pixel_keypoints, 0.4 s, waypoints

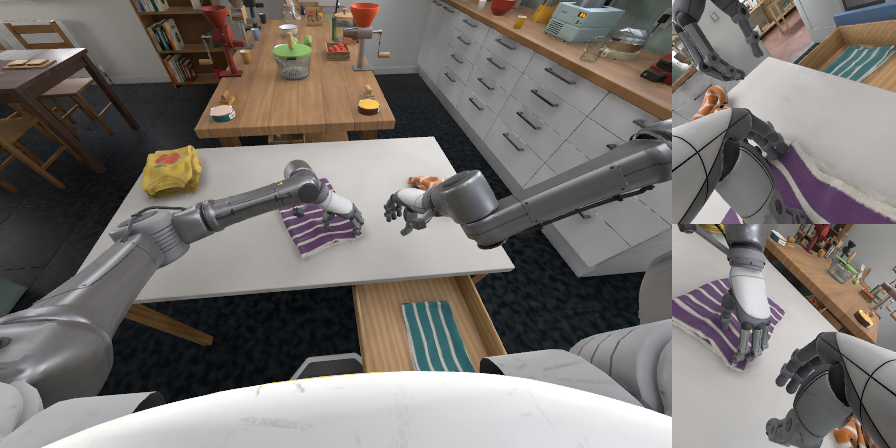R 171 0 624, -1 61 79, -43 -72 54, 39, tips 14 23 134, 25 78 135, 6 79 135, -11 79 131. L 17 18 733, 3 60 80, -100 -5 7, 70, tips 12 -9 134, 24 -95 136, 6 -95 135, -12 -93 131. Base. Camera 1414, 0 -60 -80

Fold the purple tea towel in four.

R571453501565508504555489497t500498500i500500500m500500500r500500500 L506471504490507504522509503t499510500i501491499m500492500r501493500 B500500500
